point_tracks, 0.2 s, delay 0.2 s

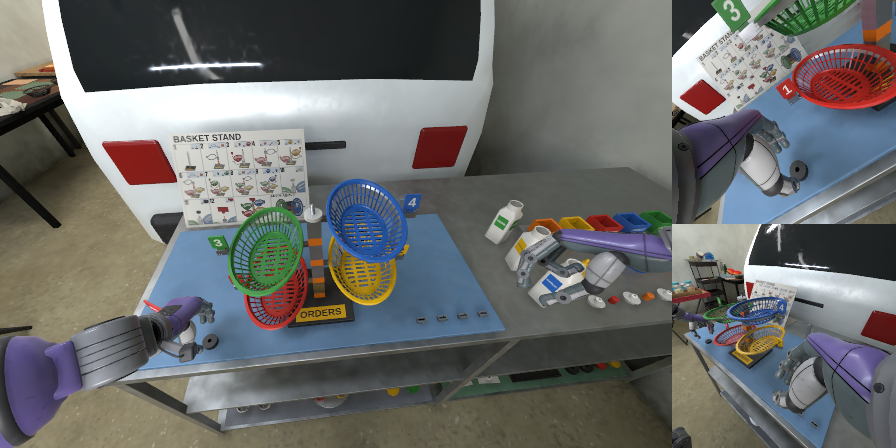R 302 97 379, -45 78 44, -44 -62 65, 17, tips 15 31 124, 24 63 125, 6 63 125, -10 40 66. L -283 230 536, 0 72 69, 10 69 -72, 46, tips 15 -16 124, 23 -77 125, 6 -77 125, -10 -40 66. Base. Head -6 44. Camera 1387, 0 -72 -69
0: (611.6, 225.9, 0.326)
1: (549.0, 297.9, 0.367)
2: (525.4, 278.5, 0.391)
3: (0.015, 0.031, 0.124)
4: (0.024, 0.063, 0.125)
5: (0.006, 0.063, 0.125)
6: (-0.010, 0.040, 0.066)
10: (176.7, 303.0, 0.453)
11: (196.8, 347.9, 0.512)
12: (205.6, 316.7, 0.560)
13: (0.015, -0.016, 0.124)
14: (0.023, -0.077, 0.125)
15: (0.006, -0.077, 0.125)
16: (-0.010, -0.040, 0.066)
base: (0.000, 0.000, 0.000)
head: (-0.108, 0.760)

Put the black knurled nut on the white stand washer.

0: (611.3, 226.1, 0.326)
1: (548.7, 297.9, 0.367)
2: (525.4, 278.6, 0.391)
5: (0.007, 0.063, 0.125)
10: (180.9, 308.1, 0.466)
11: (200.0, 351.4, 0.525)
12: (208.4, 320.5, 0.573)
15: (0.006, -0.077, 0.126)
head: (-0.110, 0.760)
